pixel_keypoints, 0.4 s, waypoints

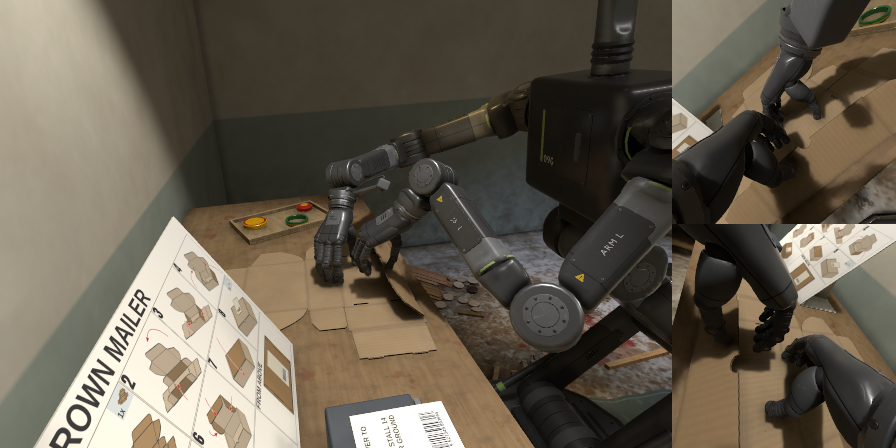R 24 103 938, 19 94 29, -45 35 -82, 72, tips 15 3 124, 21 90 125, 4 91 125, -12 92 122, -27 93 108. L 92 85 886, 7 88 48, 100 -4 -7, 31, tips 15 -24 124, 21 -70 125, 4 -70 125, -12 -71 122, -27 -73 109. Base. Camera 1277, -6 -92 -39

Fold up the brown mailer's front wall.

R500503508520560512501591507t499499500i500500500m499513502l500500500 L564476500574551501554551500t500491498i500500500m500500500r500500500l500500500 B500500500
